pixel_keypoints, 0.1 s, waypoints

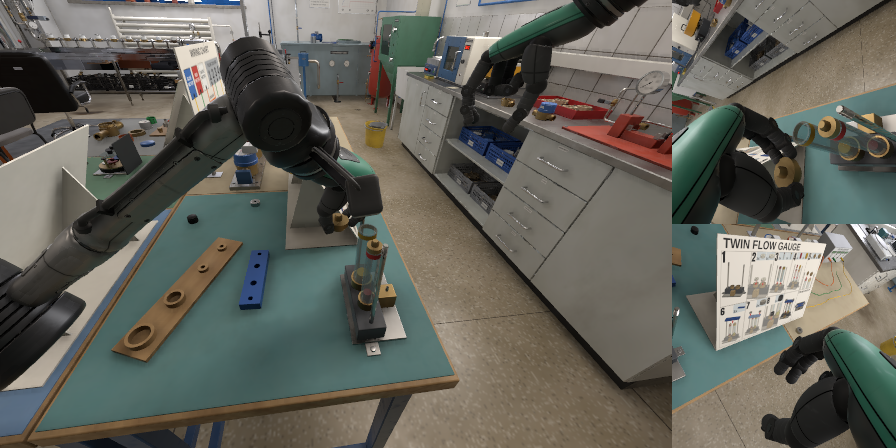R 233 -159 383, -2 80 60, -62 -48 62, 41, tips 15 19 124, 24 75 125, 6 74 125, -10 40 66, -21 39 59. L 7 -5 381, -16 62 77, -78 40 -49, 25, tips 15 -27 124, 24 -65 125, 6 -68 126, -10 -43 56, -22 -42 51. Base. Head -8 29. Camera 443, 2 -79 -61

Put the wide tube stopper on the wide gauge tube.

R690189501674350497631335504t500500500i500501500m500500500r500500499l500499499 L550384517518491520531478503t500490498i500503499m500507498r500500500l500500500 B500500500
